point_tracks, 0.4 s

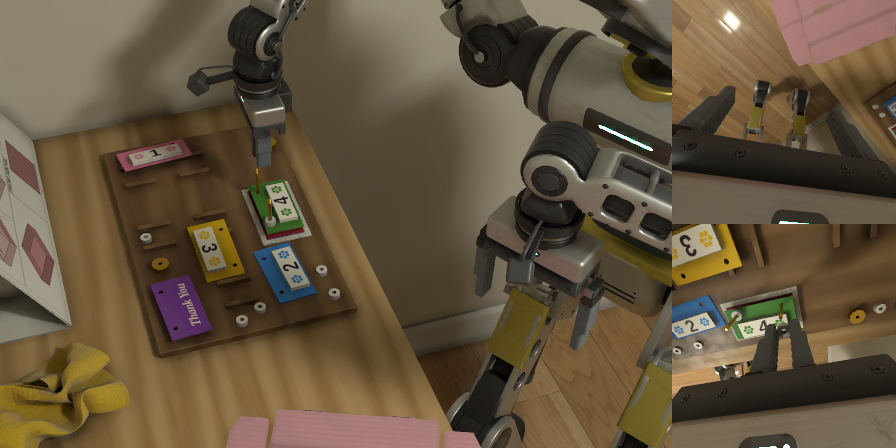R -111 -105 1660, -1 73 68, -32 -65 69, 15. L 210 92 1210, -1 73 68, -77 -44 46, 110. Base. Camera 1159, 1 -73 -68
0: (257.4, 86.5, 1.578)
1: (263.5, 159.6, 1.648)
2: (257.0, 145.1, 1.672)
10: (545.1, 227.7, 1.128)
11: (479.3, 280.7, 1.240)
12: (582.0, 337.9, 1.181)
base: (0.000, 0.000, 0.000)

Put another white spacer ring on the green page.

0: (251.7, 91.9, 1.579)
1: (257.6, 164.0, 1.650)
2: (251.9, 150.9, 1.672)
10: (545.0, 227.8, 1.128)
11: (479.3, 280.8, 1.240)
12: (581.9, 337.9, 1.181)
